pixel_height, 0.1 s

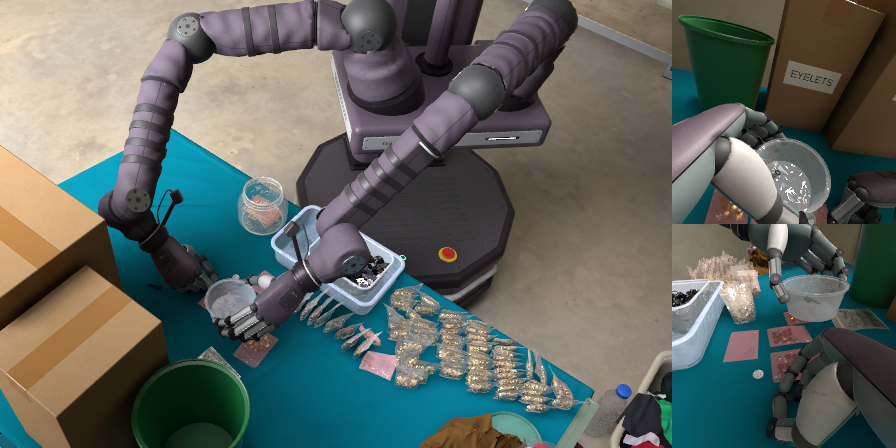R -144 1209 867, 53 81 27, 47 -1 -88, 0, tips 17 29 122, 17 51 123, 7 35 76, -9 32 66, -22 32 60. L -95 1119 744, -71 64 28, 36 0 93, 83, tips 15 7 140, 21 -92 141, 4 -90 140, -12 -87 136, -28 -90 120. Camera 1210, 7 76 65, 100 -9 0

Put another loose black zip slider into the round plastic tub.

R214266034498503501500t500505498i501495498m500500497r500501497l500500498 L231301091500500500485t500491501i500507500m500503500r500500500l500500500
